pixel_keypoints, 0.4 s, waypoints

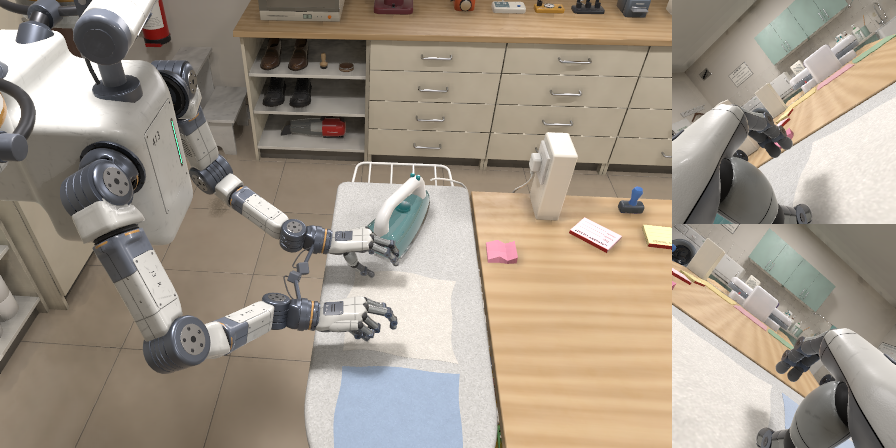R 88 220 1179, 69 56 46, 73 -51 -46, 56, tips 15 12 124, 24 82 125, 6 82 125, -10 40 66, -21 39 60. L 108 100 1326, 67 59 45, -74 49 46, 56, tips 15 -11 124, 24 -82 126, 7 -82 125, -10 -40 66, -22 -39 59. Camera 1875, -2 -75 -66

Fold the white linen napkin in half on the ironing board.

R502615503525669505555645502t500499500i500500500m500500500r500501501l500500500 L511519500533572499556552502t500500500i500500500m500500500r500500500l500500500
